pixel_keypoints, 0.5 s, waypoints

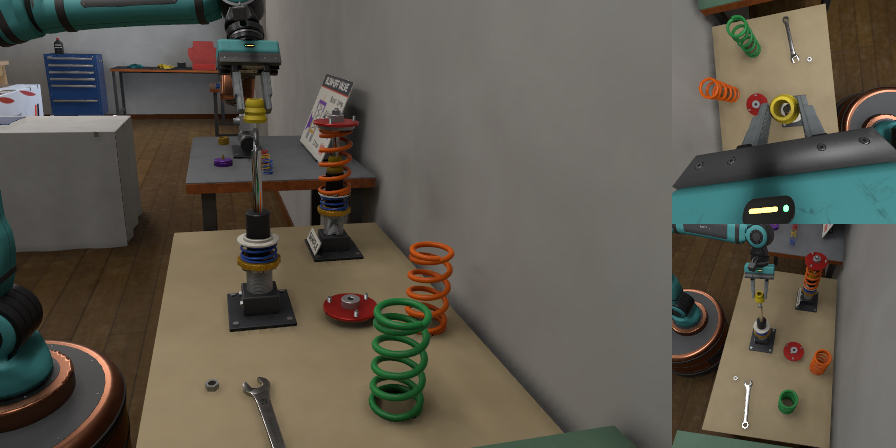R -147 -213 943, 15 97 -21, -95 8 -31, 38. Camera 529, 3 -94 -33

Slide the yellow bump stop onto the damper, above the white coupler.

R413328538434416538406417540
